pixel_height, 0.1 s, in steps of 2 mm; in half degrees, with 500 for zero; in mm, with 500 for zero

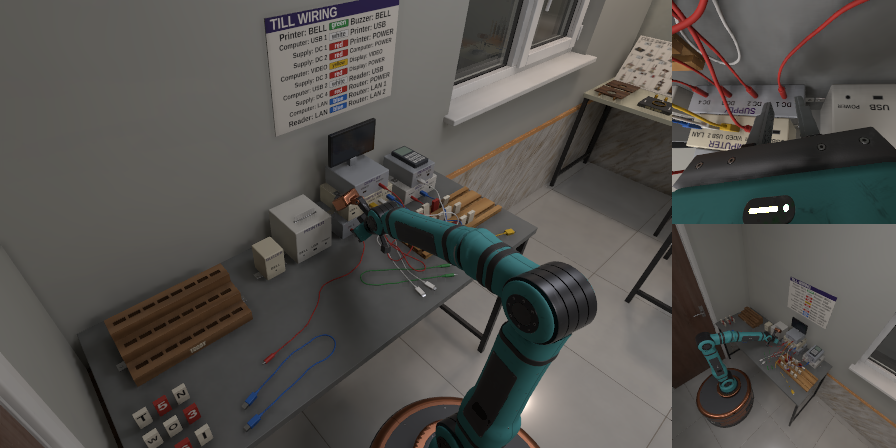R 87 931 1076, -26 74 62, -75 24 -61, 30. Camera 1807, 0 64 77, 100 0 0

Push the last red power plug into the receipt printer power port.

R352239450481484507500
